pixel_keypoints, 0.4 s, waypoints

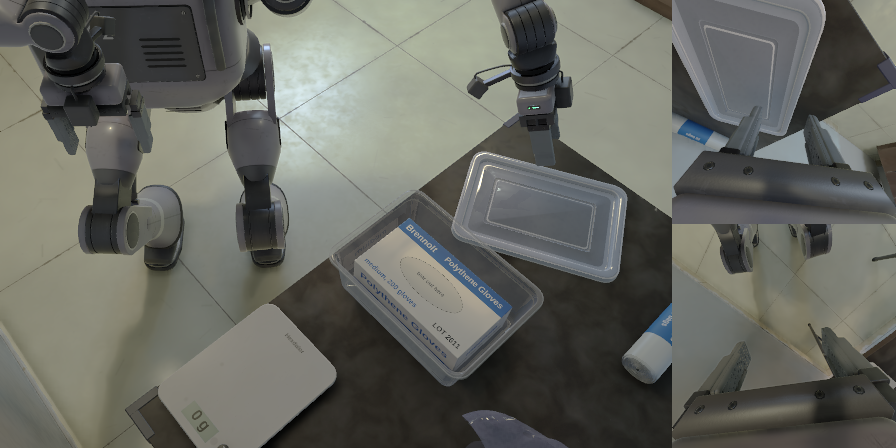R -319 -116 878, -1 56 83, 100 -3 3, 94. L 339 -127 999, 34 70 62, 33 -71 62, 56. Camera 829, 1 -56 -83

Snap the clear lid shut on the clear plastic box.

R246280500 L716309523727378521722424522
